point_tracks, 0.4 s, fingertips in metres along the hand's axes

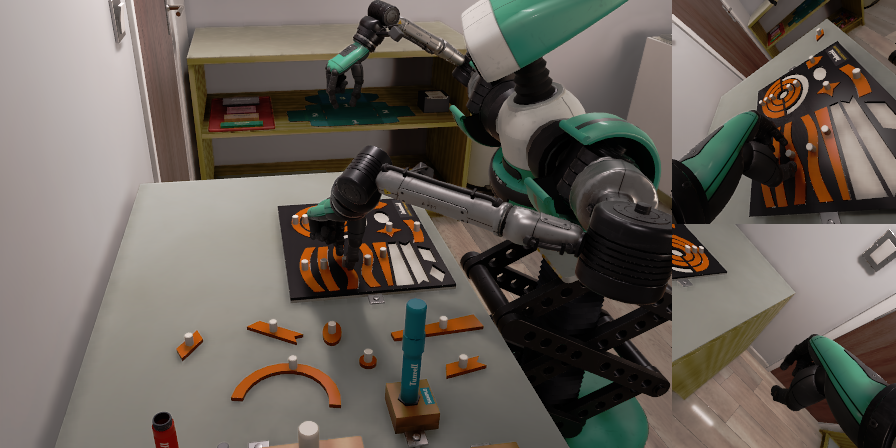R 20 -291 1430, 0 88 48, -92 19 -35, 15, tips 15 25 124, 15 68 125, 6 44 74, -9 40 65, -21 39 59. L 14 51 981, 1 86 50, 38 46 -80, 16, tips 15 -26 124, 15 -68 125, 6 -45 71, -10 -41 64, -21 -39 56. Base. Camera 550, 0 -88 -48
0: (343.7, 50.7, 1.372)
1: (350.0, 100.6, 1.436)
2: (336.5, 102.3, 1.424)
3 thumb: (0.015, 0.025, 0.124)
4 index: (0.015, 0.068, 0.125)
5 middle: (0.006, 0.044, 0.074)
6 ring: (-0.009, 0.040, 0.065)
7 little: (-0.021, 0.039, 0.059)
10: (343.6, 189.1, 0.920)
11: (347.9, 259.9, 0.966)
12: (339.4, 248.8, 0.995)
13 thumb: (0.015, -0.026, 0.124)
14 index: (0.015, -0.068, 0.125)
15 middle: (0.006, -0.045, 0.071)
16 ring: (-0.010, -0.041, 0.064)
17 little: (-0.021, -0.039, 0.056)
base: (0.000, 0.000, 0.000)

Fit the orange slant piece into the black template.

0: (343.7, 50.7, 1.372)
1: (350.0, 100.6, 1.436)
2: (336.4, 102.4, 1.424)
3 thumb: (0.015, 0.026, 0.124)
6 ring: (-0.010, 0.039, 0.065)
10: (324.4, 180.8, 0.884)
11: (330.8, 254.3, 0.931)
12: (320.0, 243.6, 0.958)
13 thumb: (0.015, -0.025, 0.124)
14 index: (0.015, -0.069, 0.125)
15 middle: (0.007, -0.043, 0.073)
16 ring: (-0.010, -0.041, 0.066)
17 little: (-0.021, -0.039, 0.059)
